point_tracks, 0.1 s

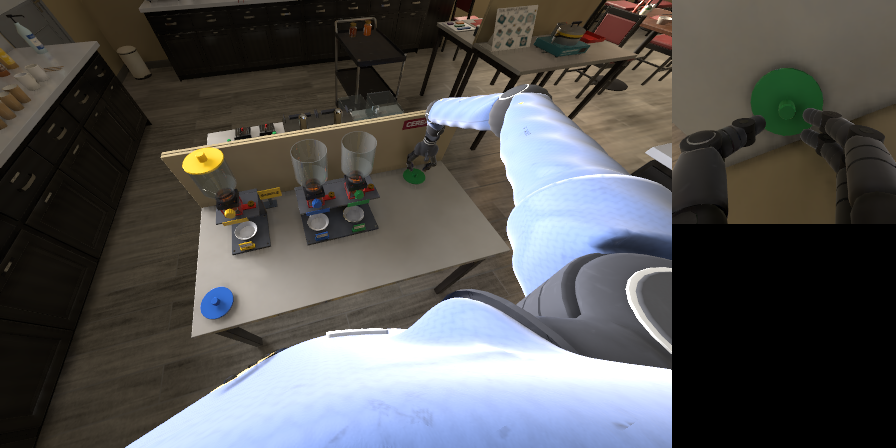R 454 -312 1234, 3 45 89, -97 -21 14, 48, tips 0 -36 177, 15 34 178, -15 34 178. Base. Head -15 56. Camera 931, 0 -55 -83
0: (424.5, 150.2, 1.127)
1: (423.7, 167.5, 1.229)
2: (411.2, 165.3, 1.239)
3: (0.000, -0.036, 0.177)
4: (0.015, 0.034, 0.178)
5: (-0.015, 0.034, 0.178)
base: (0.000, 0.000, 0.000)
head: (-0.261, 0.977)

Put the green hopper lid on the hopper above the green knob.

0: (423.8, 151.3, 1.132)
1: (422.7, 168.2, 1.235)
2: (411.1, 166.2, 1.244)
3: (0.000, -0.032, 0.177)
4: (0.015, 0.030, 0.178)
5: (-0.015, 0.031, 0.178)
